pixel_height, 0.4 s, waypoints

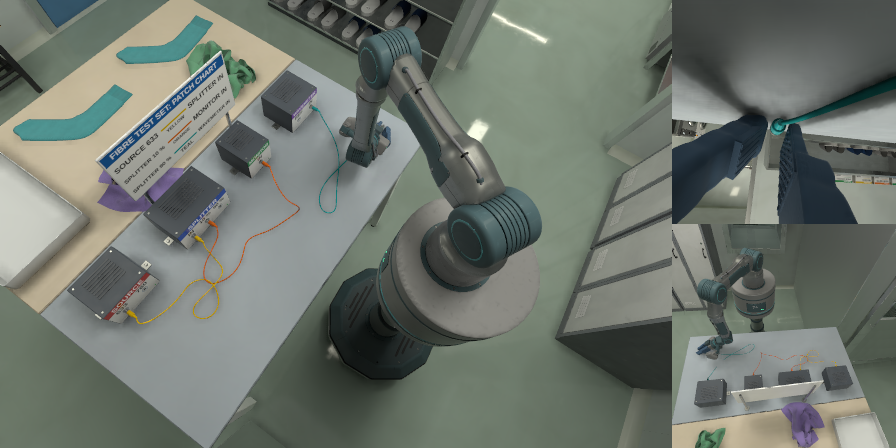R 242 1062 825, 37 49 79, -85 -17 50, 17. Base. Camera 1082, 7 92 38, 100 -8 0

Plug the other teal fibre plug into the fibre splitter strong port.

R379126017499500501483 B500500500
